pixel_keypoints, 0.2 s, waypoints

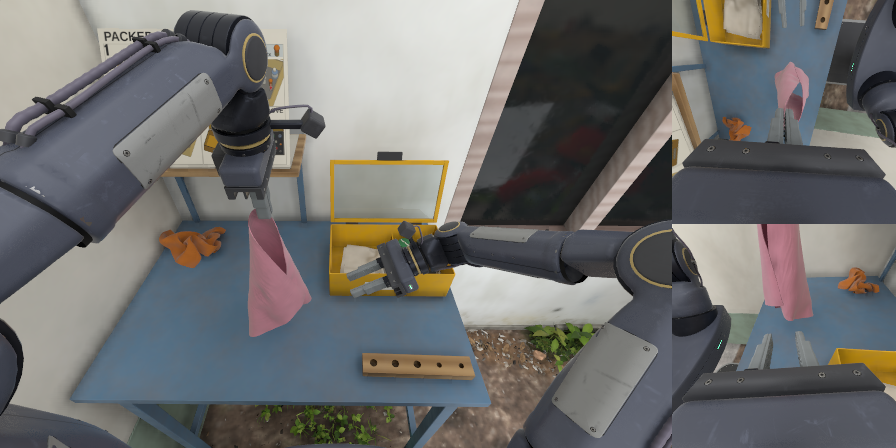R 41 129 611, -90 40 17, -15 -65 74, 33. L -114 -23 454, 0 67 75, 0 75 -67, 2. Base. Head 0 41. Camera 697, 0 -75 -66

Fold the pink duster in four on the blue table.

R570556500520603501515573501 L411379500427482503429472496 B500500500
